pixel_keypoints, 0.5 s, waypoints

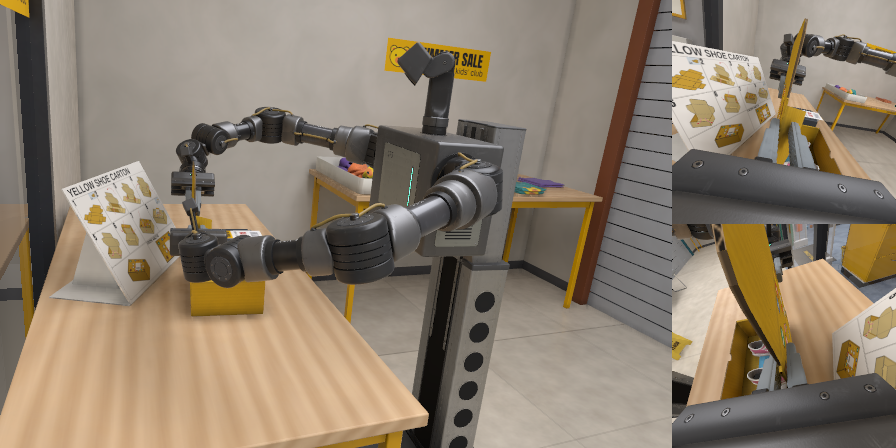R -365 -35 1322, 19 75 -63, -95 -1 -31, 9. L -309 14 1145, -29 -23 93, 95 2 30, 14. Base. Camera 550, 9 -96 -27

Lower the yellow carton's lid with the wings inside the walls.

R357430500363479499354478500 L363530504367507502354508504 B500500500
